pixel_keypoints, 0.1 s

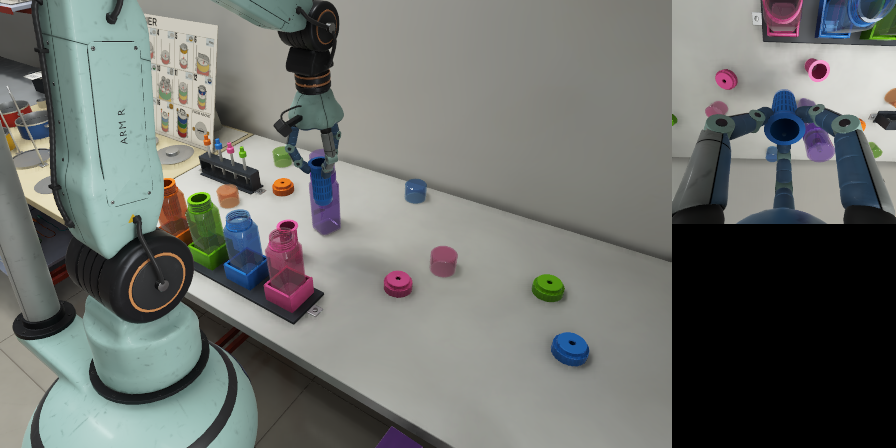R -29 -108 891, 6 80 60, -44 -52 74, 30, tips 0 -22 146, 20 12 146, -21 12 146. Base. Camera 671, -5 -81 -59

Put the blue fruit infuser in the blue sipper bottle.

R449314478460414486453402474t500512495i484491492m516491493 B500500500
